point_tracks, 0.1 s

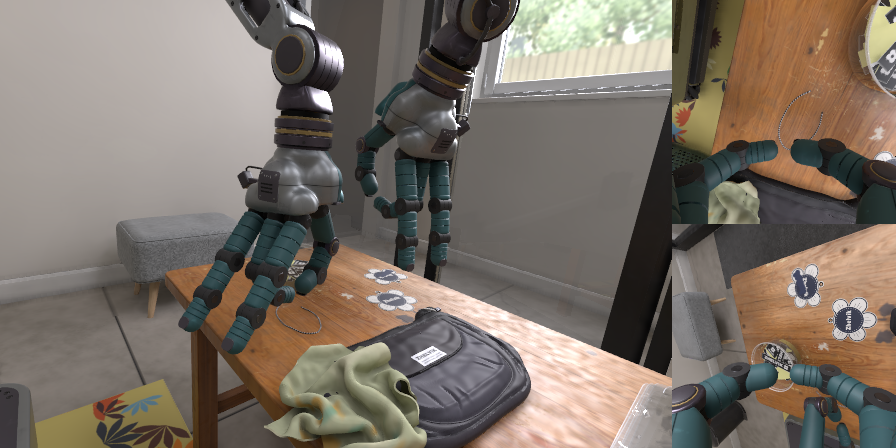R 73 -46 677, -34 70 63, 39 71 -58, 14, tips 0 -23 208, 37 164 206, 0 20 210, -37 164 206. L -66 116 558, -8 97 23, 51 -16 84, 15, tips 0 23 208, 37 -163 208, 0 -20 211, -37 -161 210. Camera 299, 8 -97 -23
0: (400.5, 147.9, 0.602)
1: (368.3, 193.8, 0.687)
2: (376.4, 205.6, 0.667)
3: (0.000, -0.023, 0.208)
4: (0.037, 0.164, 0.206)
5: (0.000, 0.020, 0.210)
6: (-0.037, 0.164, 0.206)
10: (297.8, 222.6, 0.530)
11: (300.1, 291.8, 0.572)
12: (286.8, 299.0, 0.543)
13: (0.000, 0.023, 0.208)
14: (0.037, -0.163, 0.208)
15: (0.000, -0.020, 0.211)
16: (-0.037, -0.161, 0.210)

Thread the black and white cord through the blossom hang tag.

0: (400.3, 148.0, 0.602)
1: (368.2, 193.9, 0.687)
2: (376.3, 205.8, 0.666)
10: (298.0, 224.5, 0.530)
11: (300.3, 293.6, 0.572)
12: (287.2, 300.9, 0.543)
14: (0.037, -0.165, 0.207)
15: (0.000, -0.020, 0.210)
16: (-0.037, -0.166, 0.205)
